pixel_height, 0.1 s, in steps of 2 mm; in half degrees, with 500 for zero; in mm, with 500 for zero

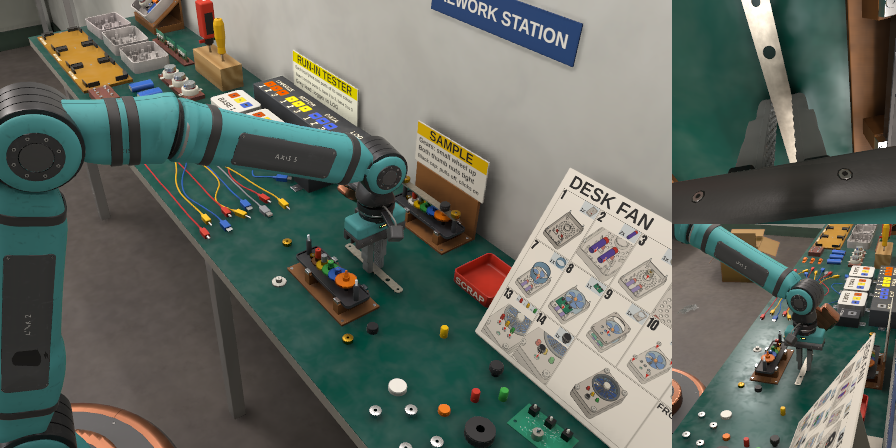R 72 823 975, 0 100 0, -82 0 -57, 16. Camera 1639, 0 60 80, 100 0 0

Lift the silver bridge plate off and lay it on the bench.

R372264406500500500485
